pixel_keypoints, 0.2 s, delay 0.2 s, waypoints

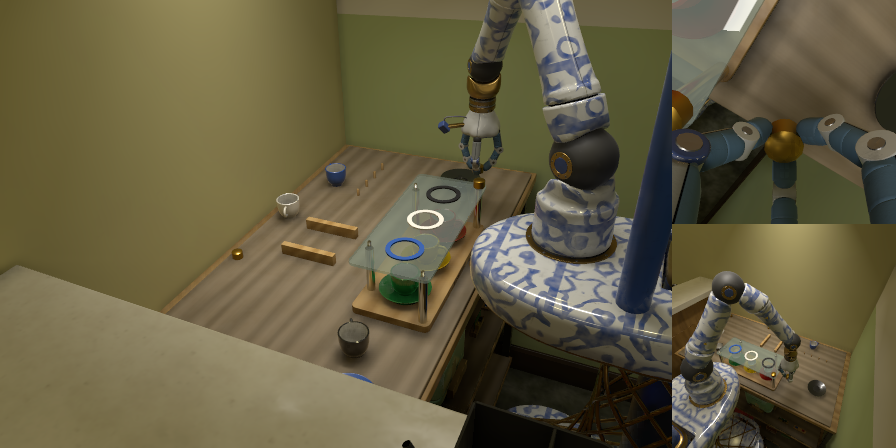R 345 -140 1460, 7 84 54, 37 -52 77, 20, tips 0 -18 146, 15 10 146, -15 9 146. Base. Camera 839, -7 -84 -53

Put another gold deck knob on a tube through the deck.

R620332475620406479617400473t500514493i483489490m517490490 B500500500
